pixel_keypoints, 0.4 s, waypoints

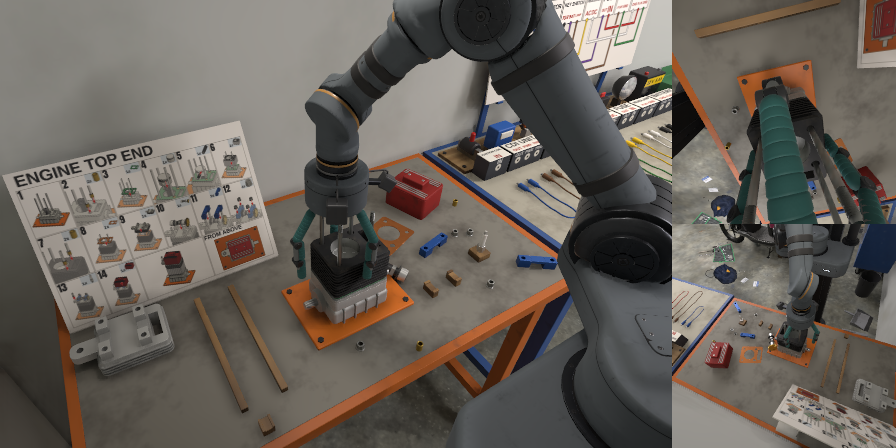R -3 69 790, -2 77 63, -87 -32 37, 116. Base. Camera 684, 2 -76 -65

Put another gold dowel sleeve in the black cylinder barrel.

R501366368 B500500500
